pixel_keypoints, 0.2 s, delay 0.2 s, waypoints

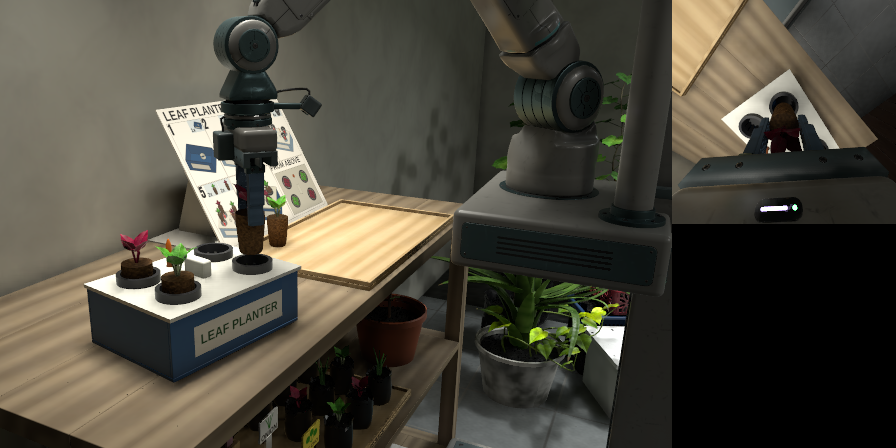R -118 -16 893, -1 96 28, 39 26 -88, 40. Base. Camera 404, 1 -96 -28

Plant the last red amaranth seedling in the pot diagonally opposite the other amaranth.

R413364504410485502420500506 B500500500
